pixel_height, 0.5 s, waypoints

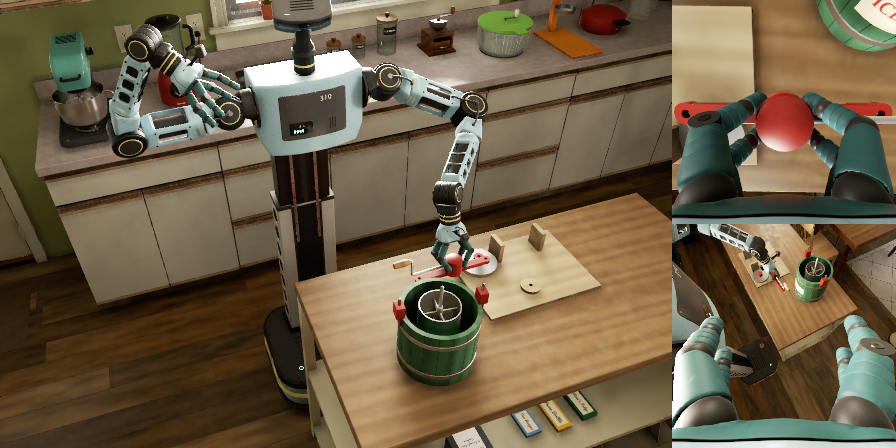R -295 689 1291, 74 67 -10, -15 2 -99, 112, tips 19 -66 131, 19 66 131, -19 66 131, -19 -66 131. L 306 1223 1272, 11 95 -30, -94 0 -34, 31, tips 19 24 130, 19 -23 130, -19 -24 130, -19 25 130. Base. Camera 1338, -2 64 77, 100 3 0

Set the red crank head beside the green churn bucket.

R222103648500500500500 L424290062499500500485t500480493i500529487m500528488r500469487
